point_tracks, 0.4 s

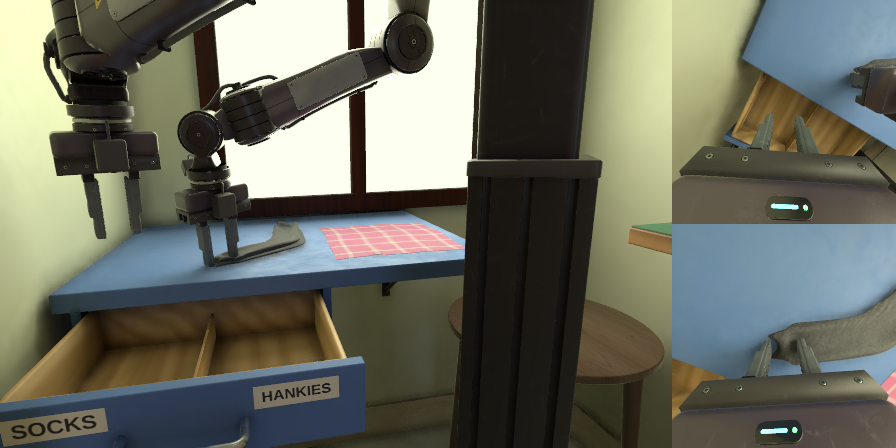R -200 53 672, 4 95 31, 70 -25 67, 36. L -285 3 506, -2 96 28, 81 -15 57, 30. Base. Camera 941, -3 -98 -21
0: (210.7, 186.2, 0.635)
1: (205.3, 258.7, 0.654)
2: (234.1, 249.0, 0.691)
10: (103.6, 130.9, 0.472)
11: (137.9, 222.2, 0.520)
12: (95.1, 228.0, 0.492)
base: (0.000, 0.000, 0.000)

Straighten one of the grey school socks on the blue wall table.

0: (217.1, 187.3, 0.643)
1: (217.8, 256.8, 0.670)
2: (234.9, 250.9, 0.692)
10: (104.2, 130.7, 0.473)
11: (138.5, 221.9, 0.521)
12: (95.7, 227.6, 0.492)
